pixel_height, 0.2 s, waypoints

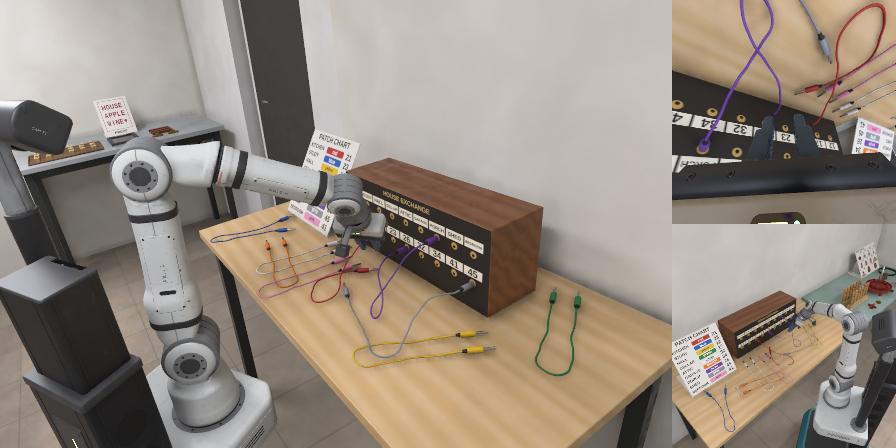R 27 521 960, 20 82 54, -93 0 36, 24. Base. Camera 682, -5 43 90, 99 11 0

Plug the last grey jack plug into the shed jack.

R360249147500481500500 B500500500
